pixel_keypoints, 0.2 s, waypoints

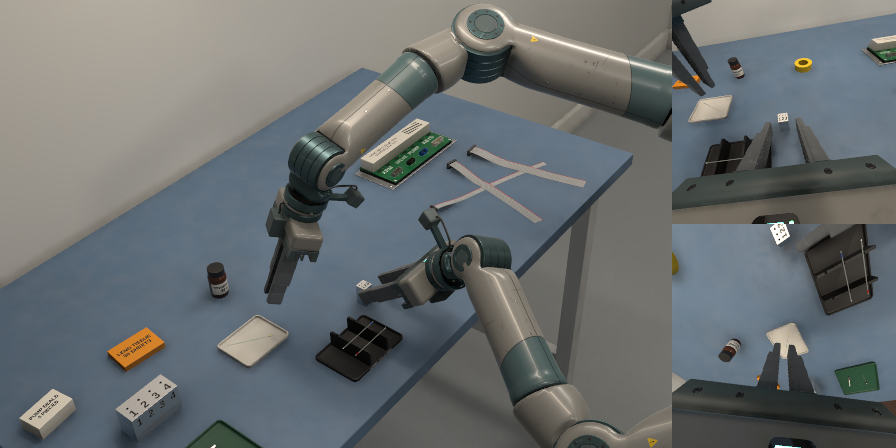R -102 112 1430, -29 79 54, 24 60 -76, 14. L 70 110 1495, -56 22 80, 64 -49 59, 44. Camera 1030, -6 -80 -60

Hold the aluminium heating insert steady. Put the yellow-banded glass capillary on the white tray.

R462500495440575495443596495 L597558471563563473539592472
